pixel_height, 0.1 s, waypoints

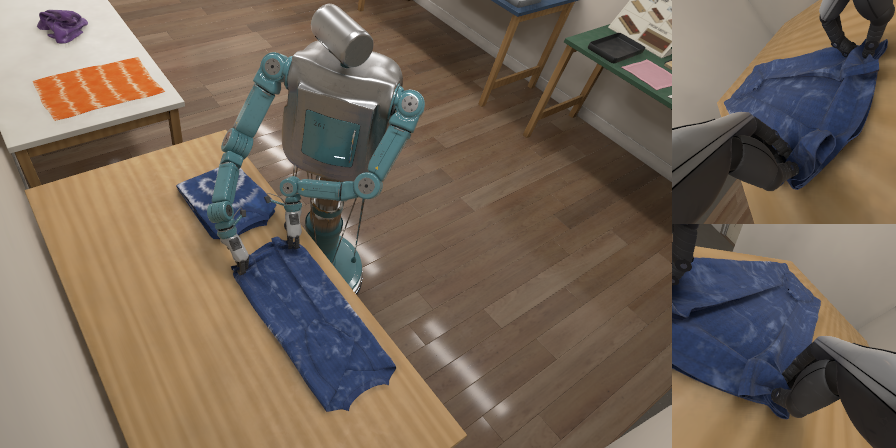R -165 1486 1081, 0 100 0, 57 0 -83, 4, tips 15 41 122, 16 60 124, 4 60 125. L 6 1486 1203, 0 100 0, -30 0 95, 0, tips 19 -42 123, 22 -58 125, 4 -56 124. Base. Camera 1504, 9 75 66, 99 -12 0

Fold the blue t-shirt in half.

R239264033500500500496t504526487i504479491m501491496 L290241032500500500499t501472485i497521490m501509496 B500500500
